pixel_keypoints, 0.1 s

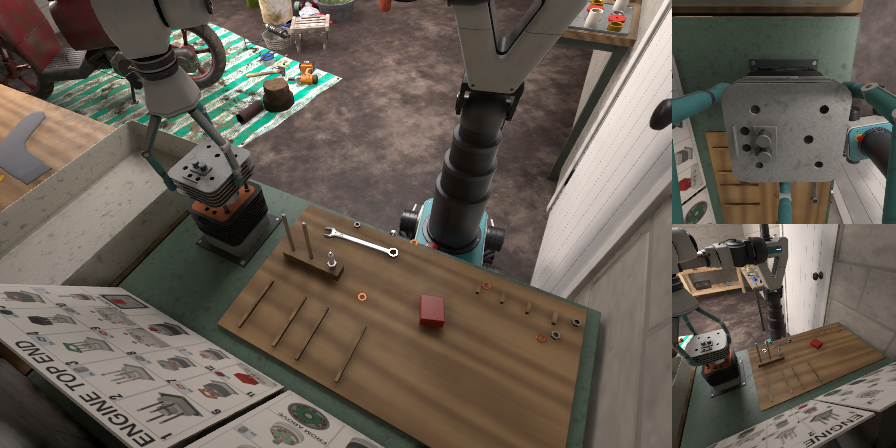R -246 -103 708, 8 62 78, 86 -44 26, 131, tips 0 -70 199, 64 38 200, -61 37 200. Base. Camera 662, -7 -62 -78

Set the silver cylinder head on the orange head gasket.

R347340501338440504405398498t502536500i451469495m544475496 B500500500
